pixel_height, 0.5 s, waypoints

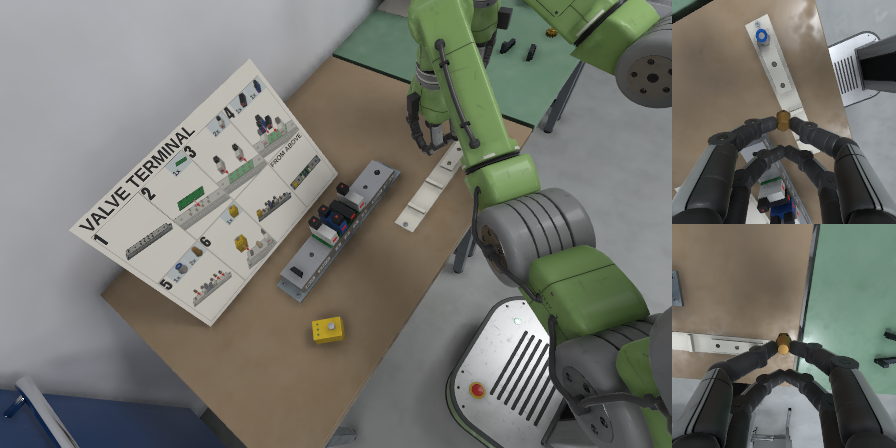R 174 570 644, 0 100 0, 51 0 86, 9, tips 18 -13 146, 18 12 146, -18 6 146, -18 -5 146. L 77 573 478, 0 100 1, 48 1 -88, 10, tips 18 12 146, 18 -14 146, -18 -4 146, -18 7 146. Base. Camera 699, -16 86 48, 98 18 0

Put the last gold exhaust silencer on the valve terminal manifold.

R413125105500437500491t500510496i500485493m500486493r500515492 L362189132499449500490t500488495i500517493m500515492r500486493 B500500500
